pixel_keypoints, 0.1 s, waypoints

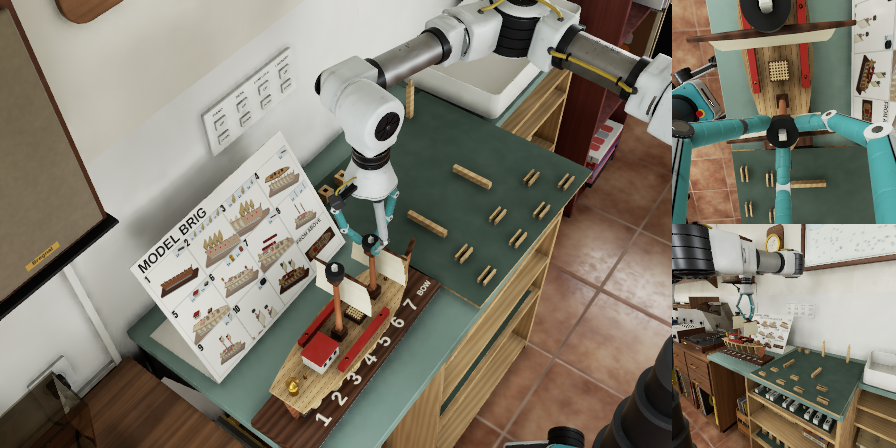R 60 29 1299, 3 65 76, -31 -72 62, 25, tips 0 -21 198, 16 8 198, -16 8 198. Base. Camera 2112, -6 -64 -76

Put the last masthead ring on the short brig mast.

R534453503538533506531513499t500521493i471485486m530484486 B500500500
